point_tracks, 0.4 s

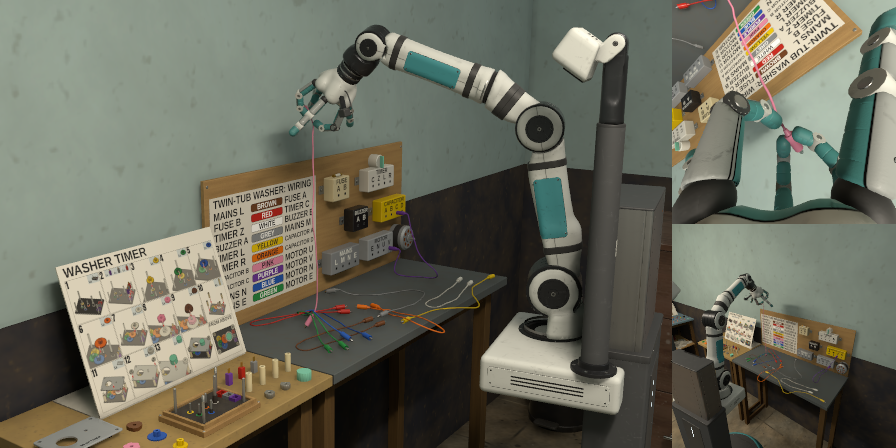R -60 -247 1984, -57 60 55, -58 -78 25, 19, tips 0 -17 132, 112 -36 130, 11 14 133, -11 14 133, -113 -37 129. Base. Camera 721, 0 -97 -22
0: (338.5, 83.8, 1.917)
1: (314.3, 125.2, 1.979)
2: (304.8, 113.0, 1.989)
3: (0.000, -0.017, 0.132)
4: (0.112, -0.036, 0.130)
5: (0.011, 0.014, 0.133)
6: (-0.011, 0.014, 0.133)
7: (-0.113, -0.037, 0.129)
base: (0.000, 0.000, 0.000)

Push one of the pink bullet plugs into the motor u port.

0: (367.4, 76.9, 1.951)
1: (340.6, 115.1, 2.015)
2: (334.8, 107.5, 2.021)
4: (0.114, -0.037, 0.128)
5: (-0.007, 0.012, 0.123)
6: (0.007, 0.012, 0.124)
7: (-0.112, -0.037, 0.129)
